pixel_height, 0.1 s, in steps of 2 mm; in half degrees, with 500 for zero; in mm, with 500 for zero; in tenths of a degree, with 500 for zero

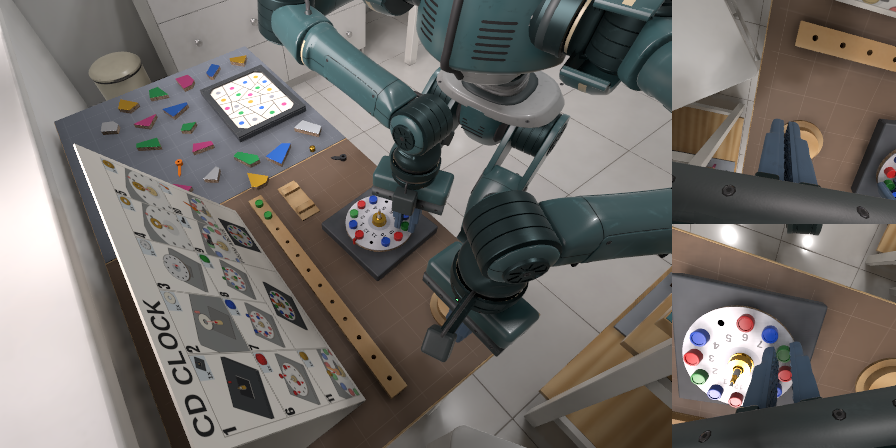R 88 524 377, 0 100 0, 91 0 -42, 14. L 127 474 171, 0 100 -1, -57 0 82, 3. Base. Camera 1332, -5 81 58, 100 6 0

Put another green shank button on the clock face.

R405221404501500500486 L457327429500500500503
